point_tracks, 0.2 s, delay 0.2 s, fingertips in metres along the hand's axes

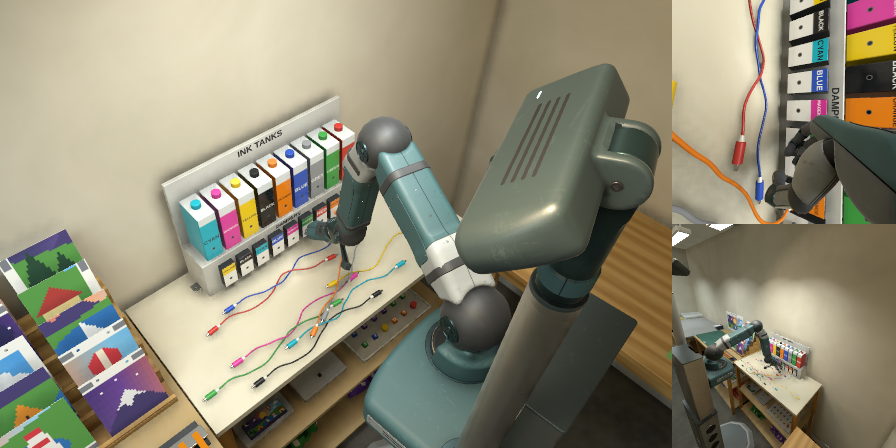R -21 34 1532, 27 12 96, -94 -19 29, 13, tips 17 27 107, 17 67 107, 7 43 75. Base. Camera 1197, 1 -68 -74
0: (314.7, 230.5, 1.417)
1: (333.2, 236.4, 1.527)
2: (322.1, 234.0, 1.537)
3 thumb: (0.017, 0.027, 0.107)
4 index: (0.017, 0.067, 0.107)
5 middle: (0.007, 0.043, 0.075)
base: (0.000, 0.000, 0.000)

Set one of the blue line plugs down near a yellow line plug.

0: (316.0, 233.2, 1.431)
1: (332.8, 239.8, 1.542)
2: (322.0, 236.3, 1.551)
3 thumb: (0.017, 0.026, 0.106)
5 middle: (0.007, 0.044, 0.074)
base: (0.000, 0.000, 0.001)
